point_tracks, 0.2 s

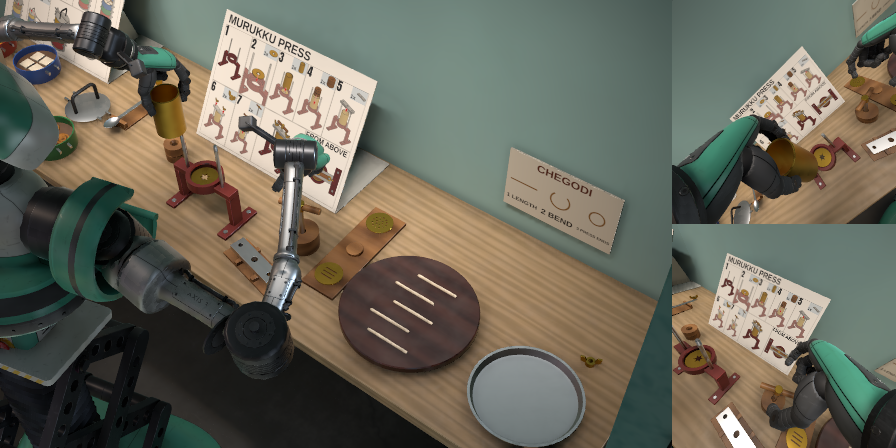R -92 -95 1745, -31 50 81, 46 -67 59, 43, tips 15 7 120, 15 87 120, 6 43 74, -10 40 66, -22 39 60. L -321 -233 1750, 3 68 73, -74 51 -44, 52, tips 16 -13 125, 24 -79 126, 6 -80 126, -10 -43 56, -22 -42 51. Base. Camera 1445, -4 -67 -74
0: (304.4, 135.9, 1.648)
1: (278.1, 183.3, 1.726)
2: (294.4, 162.0, 1.763)
3: (0.015, 0.007, 0.120)
4: (0.015, 0.087, 0.120)
5: (0.006, 0.043, 0.074)
6: (-0.010, 0.040, 0.066)
7: (-0.022, 0.039, 0.060)
10: (154.6, 48.0, 1.662)
11: (149.8, 108.5, 1.734)
12: (180.8, 91.4, 1.766)
13: (0.016, -0.013, 0.125)
14: (0.024, -0.079, 0.126)
15: (0.006, -0.080, 0.126)
16: (-0.010, -0.043, 0.056)
17: (-0.022, -0.042, 0.051)
base: (0.000, 0.000, 0.000)

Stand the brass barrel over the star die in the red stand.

0: (304.3, 136.1, 1.648)
1: (277.9, 183.5, 1.726)
2: (294.3, 162.2, 1.764)
4: (0.015, 0.086, 0.120)
5: (0.006, 0.044, 0.074)
7: (-0.021, 0.039, 0.060)
10: (175.8, 46.5, 1.679)
11: (175.4, 105.2, 1.754)
12: (196.6, 90.0, 1.782)
13: (0.017, -0.033, 0.122)
14: (0.023, -0.069, 0.124)
15: (0.006, -0.069, 0.123)
16: (-0.011, -0.043, 0.056)
17: (-0.021, -0.041, 0.051)
